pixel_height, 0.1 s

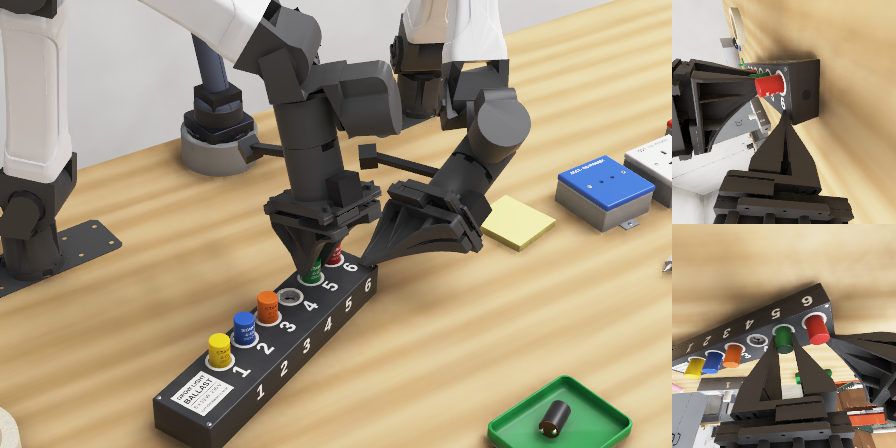R -6 733 940, 22 95 -23, 72 0 69, 20. L 58 744 965, -58 44 -68, 48 87 16, 0. Camera 793, 2 59 81, 100 -3 0

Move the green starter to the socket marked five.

R308261060500500500516 L367257048
